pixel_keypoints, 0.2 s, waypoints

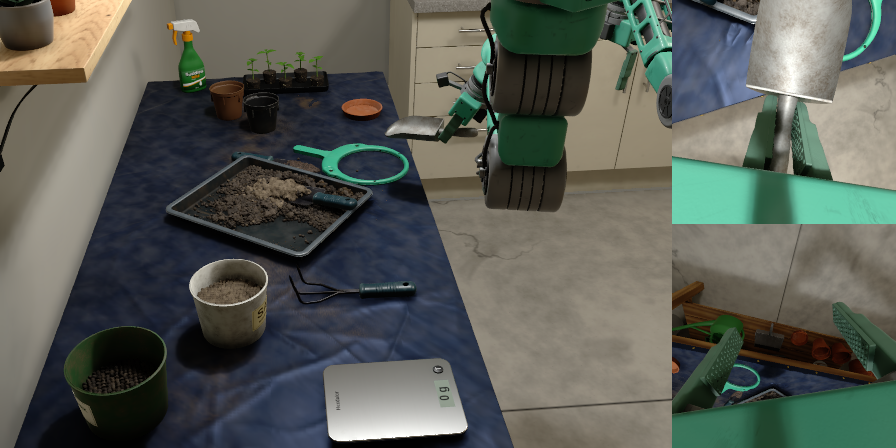R 610 -343 1709, -8 83 56, 54 50 -67, 104. L 242 -191 1679, -43 63 65, 44 -48 76, 17. Base. Camera 913, -2 -84 -54

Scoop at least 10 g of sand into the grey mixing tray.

R777201500 L633314498606371494603375502 B500500500
